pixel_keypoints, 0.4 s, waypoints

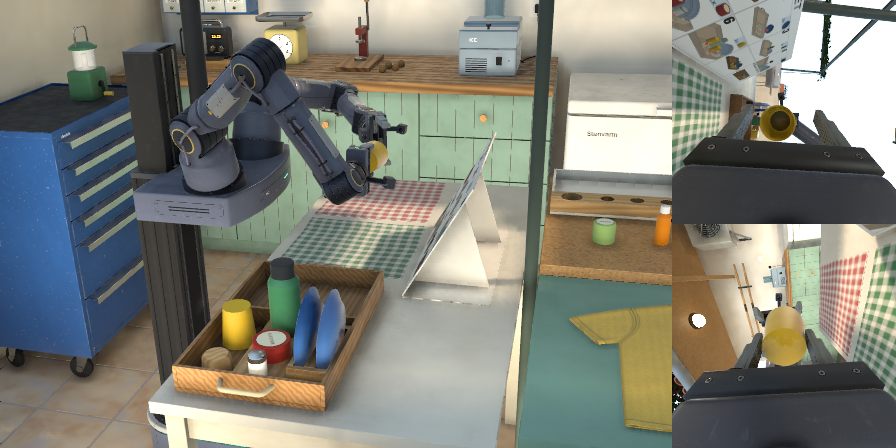R 80 -154 1960, 29 -31 90, -1 94 33, 60. L 128 -205 2067, 21 37 -91, -4 -92 -38, 88. Base. Camera 844, -4 -92 -38

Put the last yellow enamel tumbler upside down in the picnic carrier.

R476431446497413458490458447 L538359506 B500500500
